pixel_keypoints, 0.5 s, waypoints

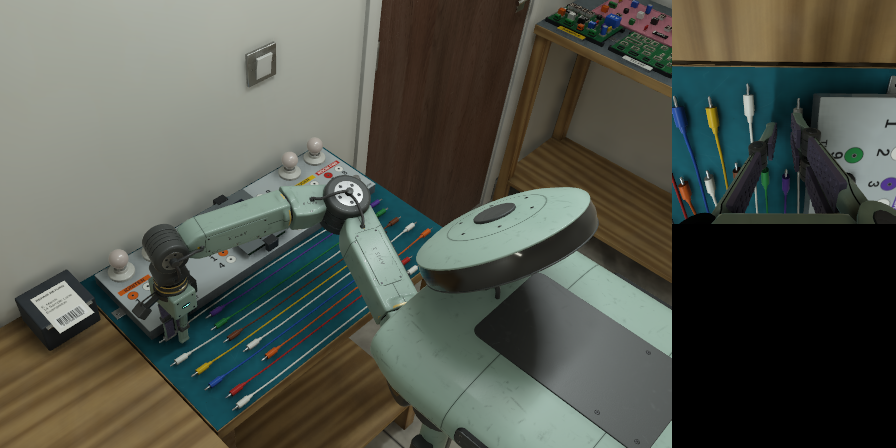R -322 219 1498, -5 71 70, -71 -52 47, 17. Base. Camera 2112, 5 -71 -70

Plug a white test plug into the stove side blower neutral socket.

R337598496350664495337646497 B500500500
